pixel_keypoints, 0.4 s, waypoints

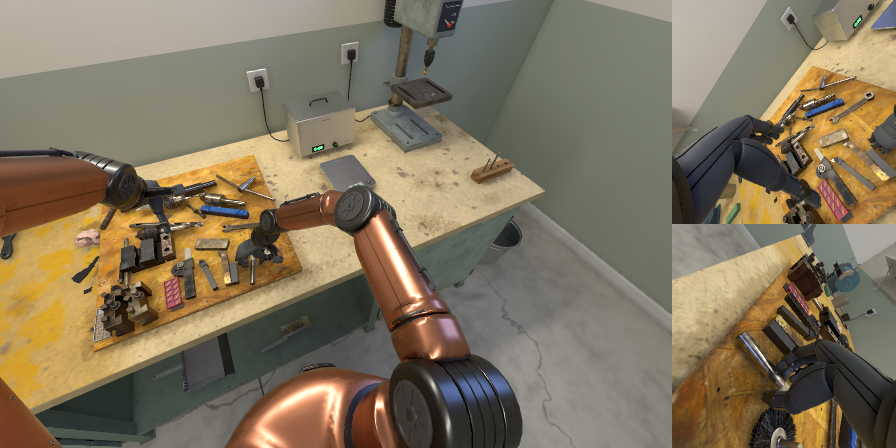R -263 124 887, -1 57 82, -98 14 -11, 30, tips 12 18 104, 18 61 105, 3 60 105, -11 61 102. L -379 -24 619, 0 63 77, 43 70 -57, 81, tips 13 10 103, 18 -89 104, 3 -89 105, -11 -90 102. Camera 776, 0 -63 -77

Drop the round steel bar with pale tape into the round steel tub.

R407528501424556501411558502t500505500i500495501m500496500r500495500 L299419501
